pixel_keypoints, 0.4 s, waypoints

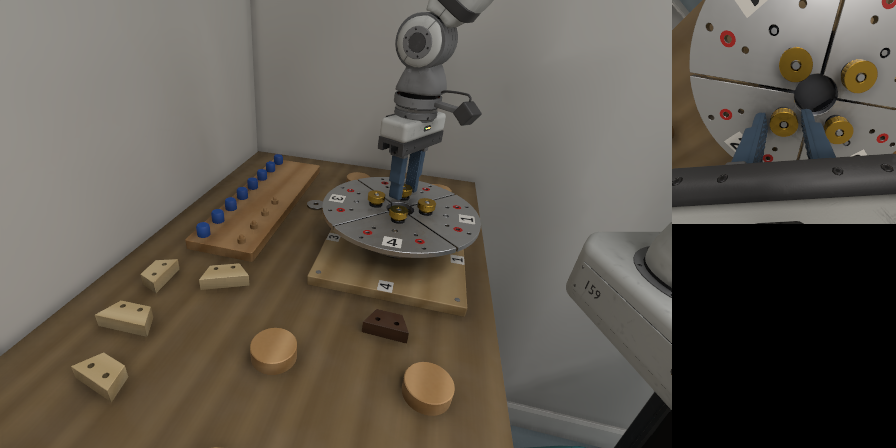R 114 -61 655, -5 86 50, -69 33 -64, 35. Base. Camera 388, 6 -86 -51

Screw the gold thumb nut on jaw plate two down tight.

R578337500571443481562446520 B500500500
